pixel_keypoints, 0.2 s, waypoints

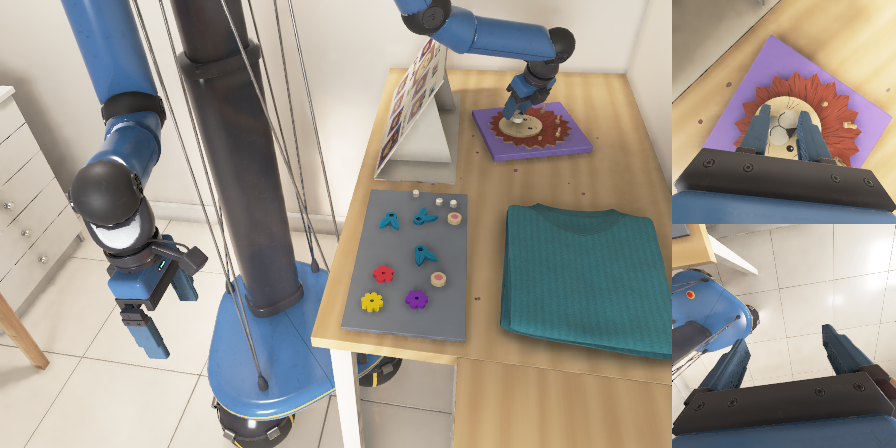R -230 136 758, 16 77 61, -18 63 -75, 94. L 451 -286 1356, -10 44 89, 90 -34 27, 35. Base. Camera 794, -8 -74 -67

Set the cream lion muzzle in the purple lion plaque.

R305550500 L697283500679329497674332504 B500500500
